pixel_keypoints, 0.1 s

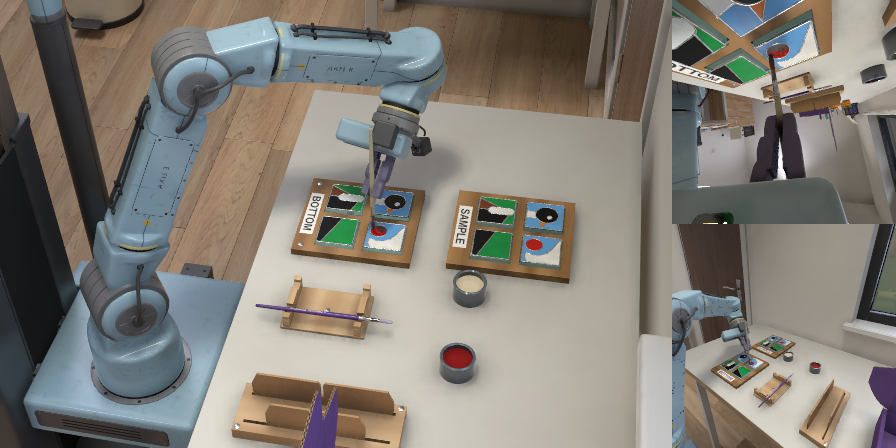R 57 -51 1623, -30 95 1, 89 29 -35, 6. Camera 1193, -3 -72 -70

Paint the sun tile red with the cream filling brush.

R568332499538446498550452500
